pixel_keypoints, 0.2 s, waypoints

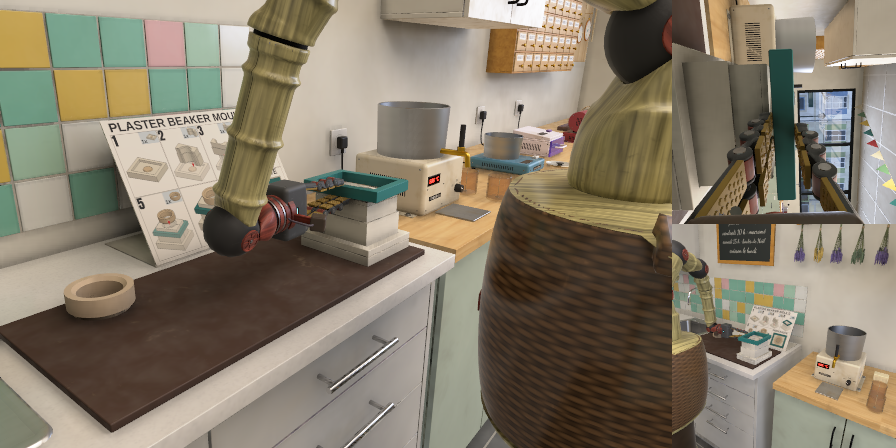R -3 -61 985, 55 -25 80, 2 -95 -31, 22. Camera 403, 2 -95 -32

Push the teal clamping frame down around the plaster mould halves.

R452463507495454499496438506
